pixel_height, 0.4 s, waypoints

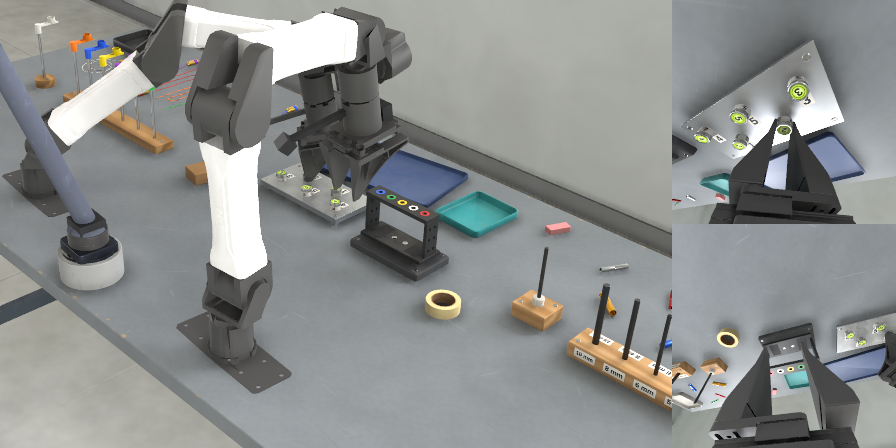R 35 722 1329, 13 99 11, -64 0 77, 42. L -28 853 1624, 19 98 0, -3 1 100, 19. Camera 885, 1 51 86, 100 -3 0

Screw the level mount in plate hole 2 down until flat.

R345187163500500500500 L307173031507586501498
